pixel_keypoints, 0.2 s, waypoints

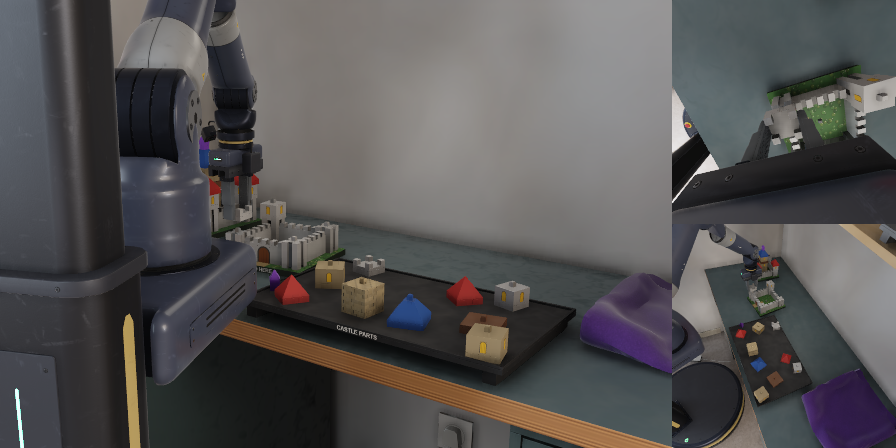R -186 -25 1543, -1 97 25, 48 -22 85, 39. Base. Camera 1202, 1 -97 -25

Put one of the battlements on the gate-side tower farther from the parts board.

R400395502394492505409484499 B500500500
